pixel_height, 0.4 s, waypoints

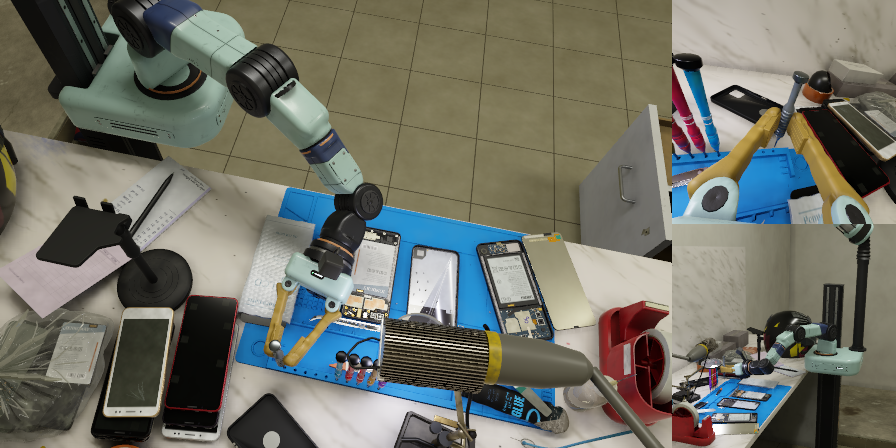R -40 644 166, -43 23 -87, -89 3 45, 11. Camera 719, 4 88 48, 100 -4 0

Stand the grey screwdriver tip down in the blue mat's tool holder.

R283349070500500500489
